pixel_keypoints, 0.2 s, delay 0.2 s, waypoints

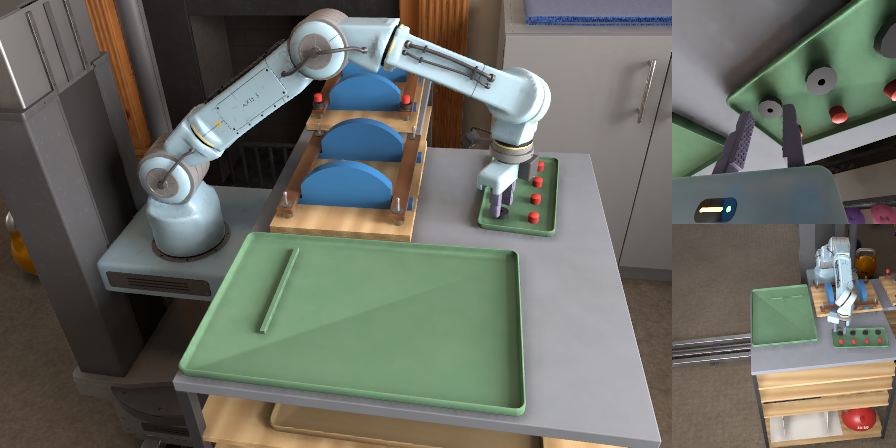R 300 -44 1102, 6 81 58, 64 -47 60, 34. Base. Camera 654, -6 -81 -58

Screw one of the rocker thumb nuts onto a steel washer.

R673380505659480504674459504 B500500500
